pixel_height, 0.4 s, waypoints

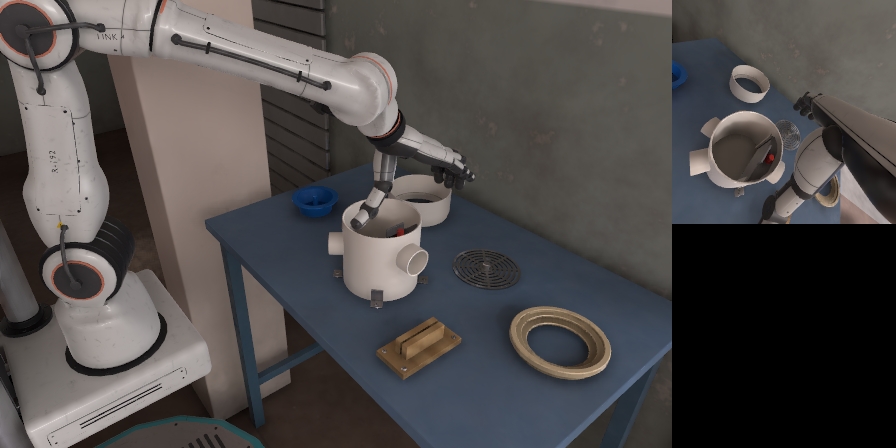R 113 472 811, -1 100 0, 74 1 67, 136, tips 21 -52 150, 30 182 150, 6 183 152, -18 182 147, -43 177 119. Base. Camera 664, -1 53 85, 100 2 0

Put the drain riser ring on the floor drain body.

R407190190500477500500t500510510i500489511m500490510r500491510l502492510 B500500500
